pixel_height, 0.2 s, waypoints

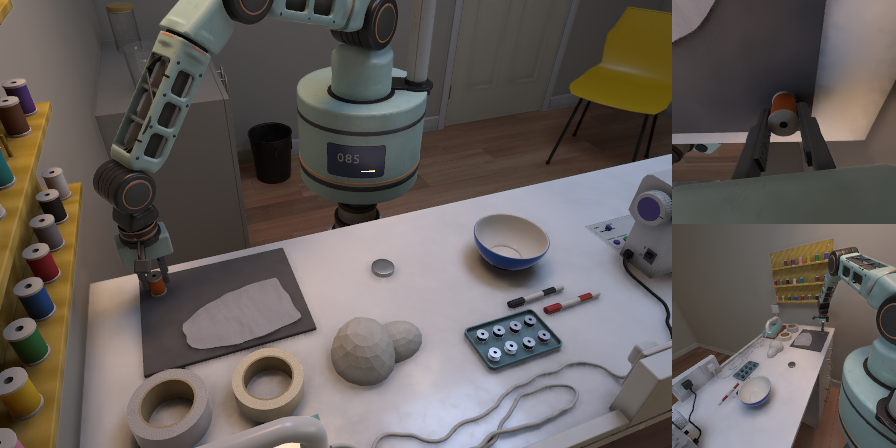R -345 660 654, 0 100 0, -87 0 -49, 27. Camera 684, 0 61 79, 100 0 0

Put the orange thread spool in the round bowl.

R156283029500500500473
